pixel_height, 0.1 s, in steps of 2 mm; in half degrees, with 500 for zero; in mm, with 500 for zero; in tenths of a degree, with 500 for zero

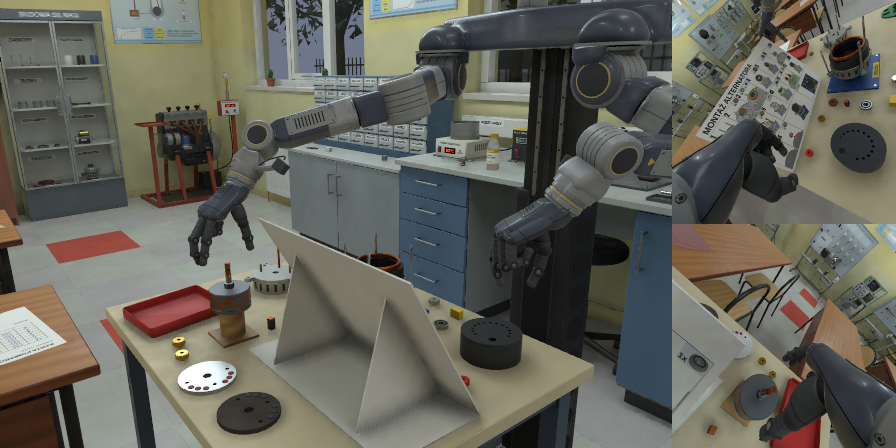R -230 355 1050, 0 100 0, -73 0 -68, 96, tips 15 -10 124, 24 103 125, 7 103 125, -10 41 66, -22 39 59. L 279 340 827, 0 100 0, 99 0 -16, 18, tips 16 -24 124, 15 -70 126, 7 -44 74, -10 -40 66, -21 -39 59. Base. Camera 1360, -1 28 96, 100 3 0

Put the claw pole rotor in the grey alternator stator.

R225253500t500500500i500500500m500500500r500500499l500500500 L515278510500500500501t500500500i500500500m500500499r500500500l500501499 B500500500
